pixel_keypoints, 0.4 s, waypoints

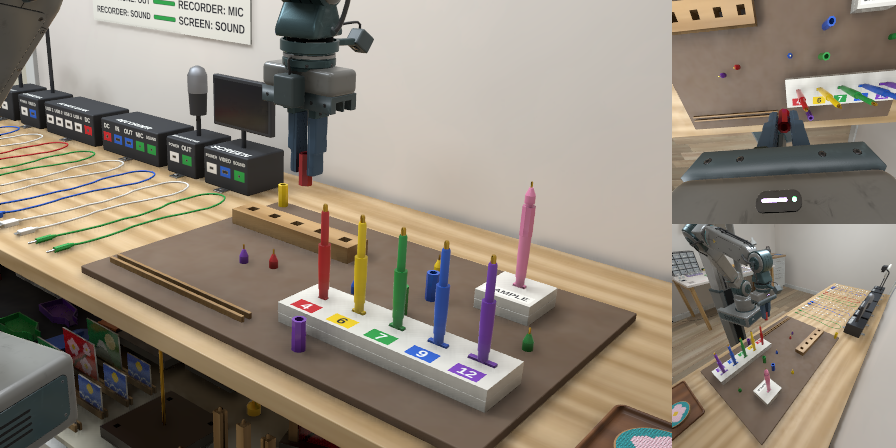R -36 -75 986, -3 94 35, 77 25 -59, 16. Camera 1281, 3 -94 -35

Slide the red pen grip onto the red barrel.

R498271477488417473501422483
